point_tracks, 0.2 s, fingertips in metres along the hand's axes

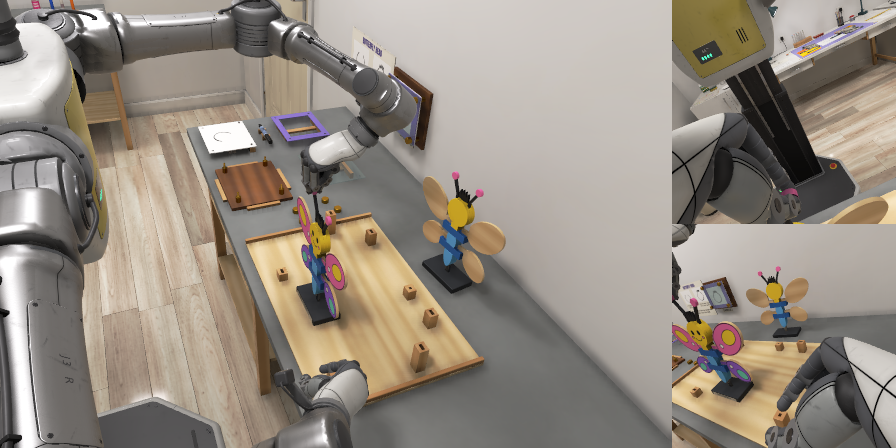R -32 249 866, -46 11 88, 83 -31 47, 9, tips 16 33 134, 17 68 135, 7 47 80, -11 44 71. L -46 -74 1070, -22 68 69, 89 -15 43, 0, tips 17 -39 134, 18 -57 136, 7 -48 68, -12 -46 60. Base. Camera 901, 4 -80 -60
0: (350.8, 385.0, 0.760)
1: (308.4, 377.4, 0.859)
2: (323.0, 369.7, 0.872)
3 thumb: (0.016, 0.033, 0.134)
4 index: (0.017, 0.068, 0.135)
5 middle: (0.007, 0.047, 0.080)
6 ring: (-0.011, 0.044, 0.071)
10: (325.0, 140.3, 0.986)
11: (317.1, 186.3, 1.074)
12: (308.2, 187.5, 1.065)
13 thumb: (0.017, -0.039, 0.134)
14 index: (0.018, -0.057, 0.136)
15 middle: (0.007, -0.048, 0.068)
16 ring: (-0.012, -0.046, 0.060)
base: (0.000, 0.000, 0.000)

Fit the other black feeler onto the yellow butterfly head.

0: (350.7, 385.0, 0.760)
1: (308.3, 377.4, 0.859)
2: (323.0, 369.7, 0.872)
4 index: (0.016, 0.068, 0.135)
10: (325.1, 141.8, 0.988)
11: (317.3, 187.6, 1.076)
12: (308.4, 188.8, 1.067)
13 thumb: (0.021, -0.054, 0.129)
14 index: (0.020, -0.043, 0.131)
16 ring: (-0.012, -0.047, 0.060)
